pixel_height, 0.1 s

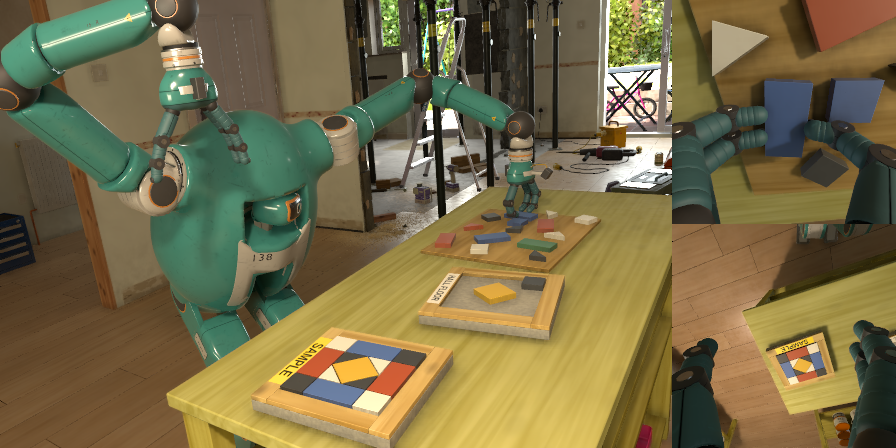R -231 142 895, 0 100 0, 77 0 64, 126, tips 0 -75 146, 12 74 147, -12 74 147. L 443 451 1440, 0 100 -1, -74 -1 -67, 31, tips 0 26 130, 12 -22 131, -12 -22 131. Base. Camera 468, -3 28 96, 99 10 0

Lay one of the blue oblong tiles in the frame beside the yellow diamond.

R200163326 L520212021500500500485t500492497i500506498m500506498 B500500500
